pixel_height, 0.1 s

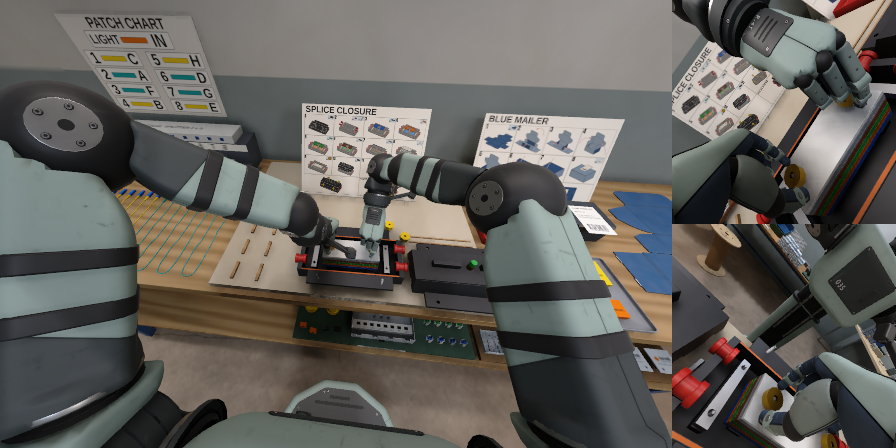R 96 484 341, 1 100 0, -27 0 -96, 18, tips 13 19 104, 13 62 106, 6 37 55, -8 35 48. L -15 485 350, 0 100 0, -26 0 -97, 19, tips 12 -18 104, 13 -61 105, 6 -37 55, -9 -35 49. Base. Head 6 49. Camera 583, 0 75 66, 100 0 0

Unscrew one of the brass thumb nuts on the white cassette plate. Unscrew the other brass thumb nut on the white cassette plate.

R372246098500548500502t500498500i500500500m500500505r500499505 L329243097500547500501t500501500i500499500m499501506r501501505 B500500500
